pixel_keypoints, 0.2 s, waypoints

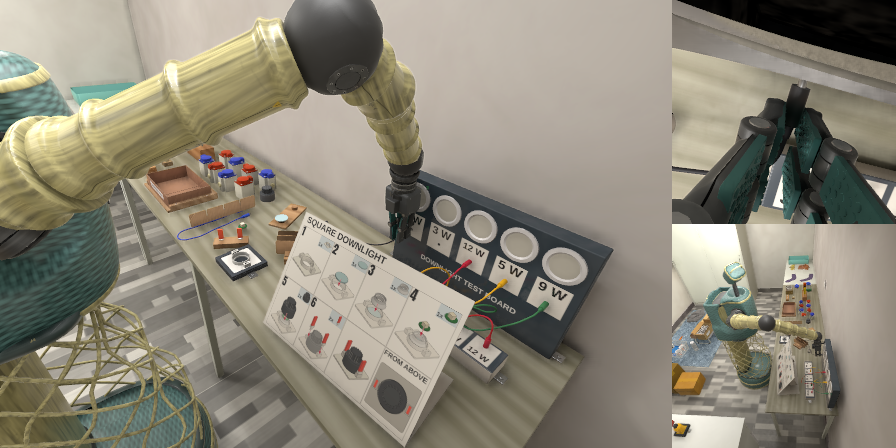R 181 25 988, 5 80 59, 63 43 -64, 11. Base. Camera 685, 4 -85 -53

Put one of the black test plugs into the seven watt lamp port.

R567457503562508499567513506
